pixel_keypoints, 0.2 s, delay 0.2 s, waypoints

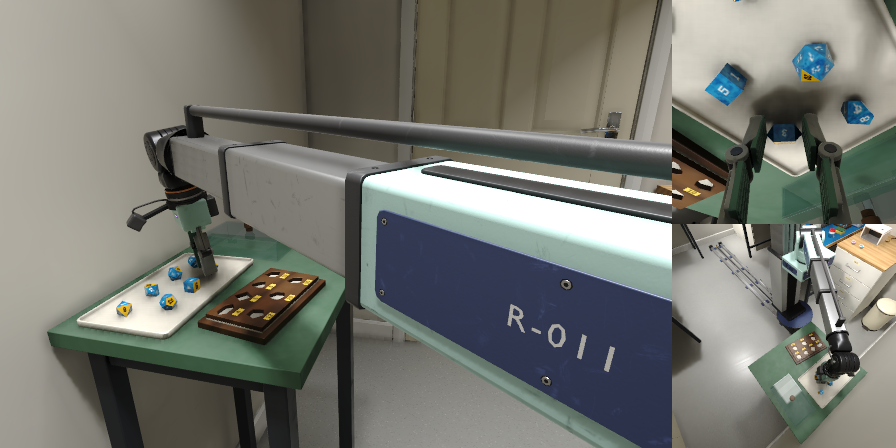R -255 76 771, 13 91 39, -55 -26 79, 33. Base. Camera 337, -2 -95 -31

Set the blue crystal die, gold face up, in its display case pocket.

R347482496375570497365555507 B500500500
